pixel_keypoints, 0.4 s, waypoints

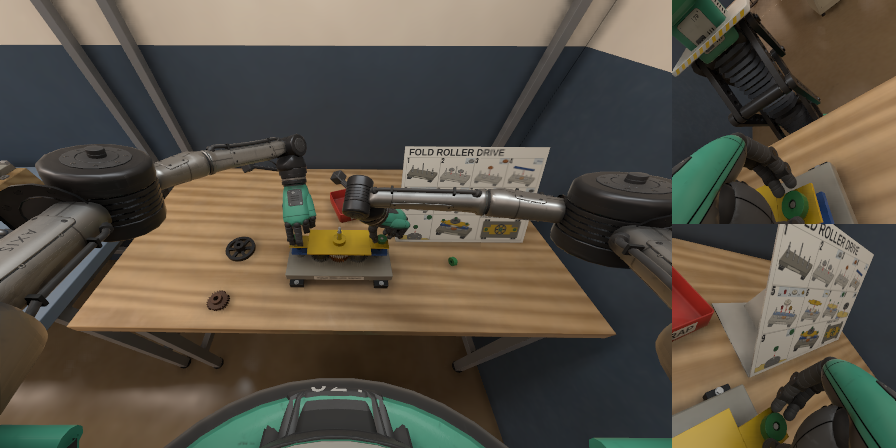R 123 31 597, 1 67 75, 86 -39 34, 25, tips 16 26 125, 24 66 126, 6 66 126, -10 43 55, -22 42 51. L -106 30 598, 0 67 75, -17 -73 66, 25, tips 15 -25 125, 24 -66 125, 6 -65 125, -10 -43 56, -22 -42 51. Base. Head 0 47. Camera 605, 0 -66 -75

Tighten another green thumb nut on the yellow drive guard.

R553466499544528479545504516t499495500i499507499m500506499r500496506l500498504 L453466497451509491467521507t500504500i500494500m500493500r500502504l501503504 B500500500 E500499
